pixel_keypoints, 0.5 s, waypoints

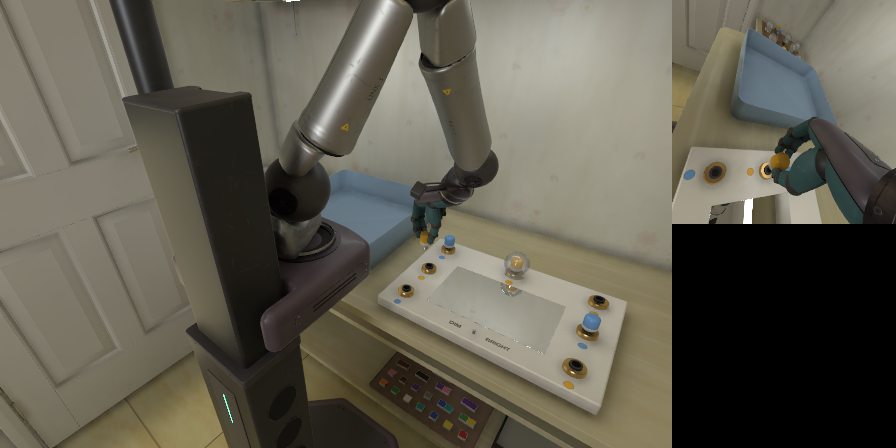R 212 26 847, 6 86 50, -35 -45 82, 18, tips 15 29 124, 24 61 125, 6 62 125, -10 43 56, -22 42 51. Base. Camera 606, -5 -87 -49

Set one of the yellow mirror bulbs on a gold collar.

R693505269685591291674580281t501520494i498491497m500489495r500500500l500500500 B500500500
